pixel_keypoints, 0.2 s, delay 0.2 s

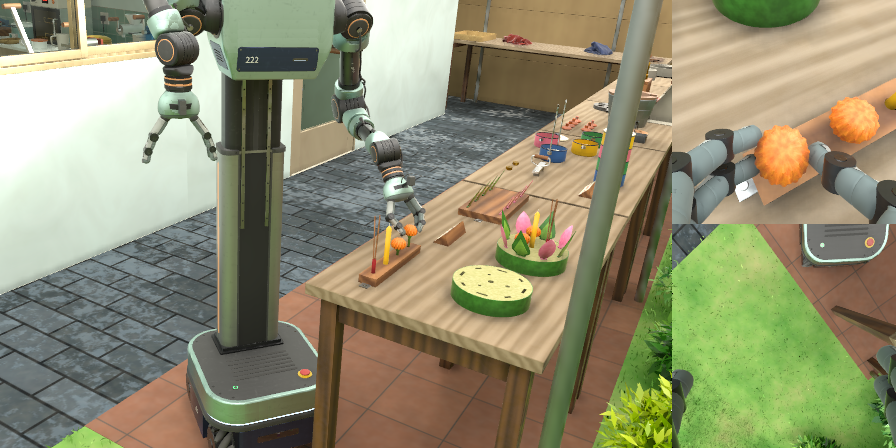R -353 -156 1522, -6 93 37, 91 -10 40, 126, tips 0 -75 146, 12 74 147, -12 74 147. L 203 14 1862, 26 94 -23, -87 13 -47, 31, tips 0 25 146, 12 -24 147, -12 -23 146. Base. Camera 763, 6 -93 -37

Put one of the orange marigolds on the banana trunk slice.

R343317500 L569434469577497471588494467t500496499i500503499m500503499
